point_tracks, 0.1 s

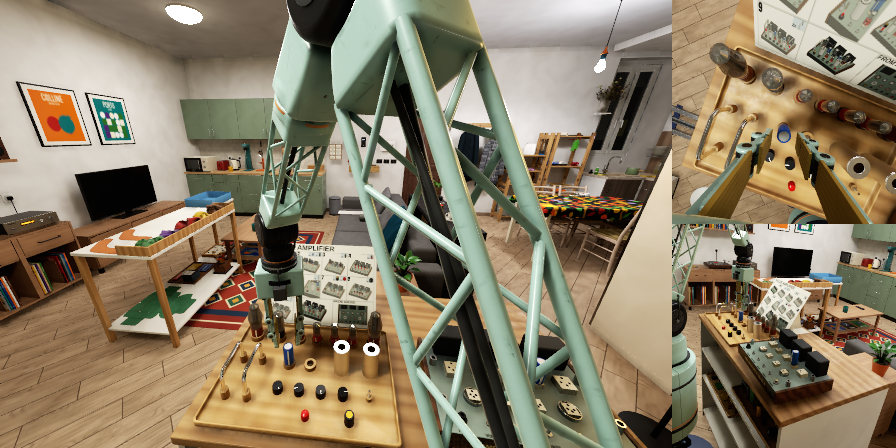R -143 327 697, 1 94 34, 99 -6 13, 47. Base. Head -17 20. Camera 1545, 0 -94 -34
0: (282.6, 301.1, 0.656)
1: (274.3, 336.5, 0.692)
2: (297.5, 333.8, 0.701)
base: (0.000, 0.000, 0.000)
head: (-0.290, 0.350)

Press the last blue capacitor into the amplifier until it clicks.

0: (282.9, 301.9, 0.656)
1: (274.4, 337.1, 0.693)
2: (297.6, 334.5, 0.702)
